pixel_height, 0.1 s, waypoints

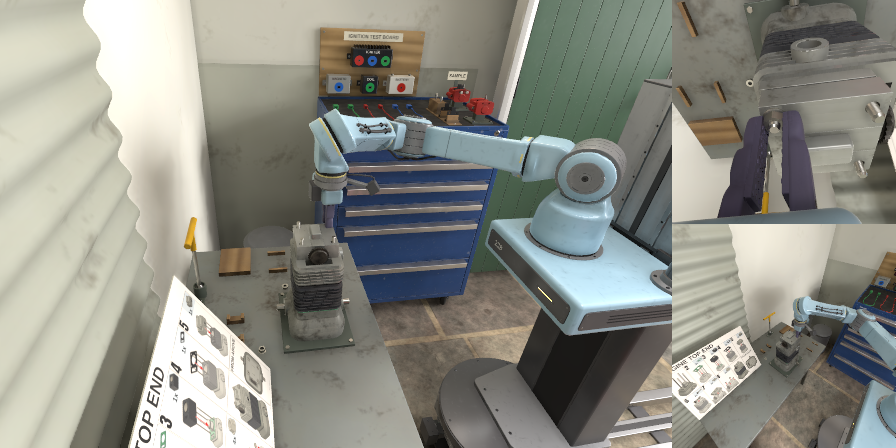R 5 440 753, -1 100 0, 26 0 -96, 12. Camera 691, 2 51 86, 100 -5 0

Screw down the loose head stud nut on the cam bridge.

R326220251500554499488
